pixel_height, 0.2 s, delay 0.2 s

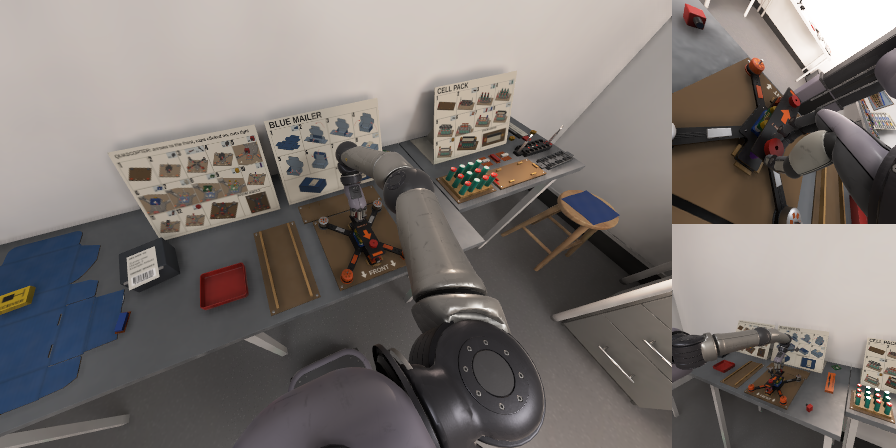R 72 594 450, 0 100 0, 27 0 -96, 18, tips 12 21 104, 20 52 106, 5 51 105, -8 34 50. Base. Head -22 55. Camera 666, 0 82 57, 100 0 0

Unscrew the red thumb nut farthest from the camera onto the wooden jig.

R357214072500369499485t501513496i499492497m500495498r500501497 B500500500
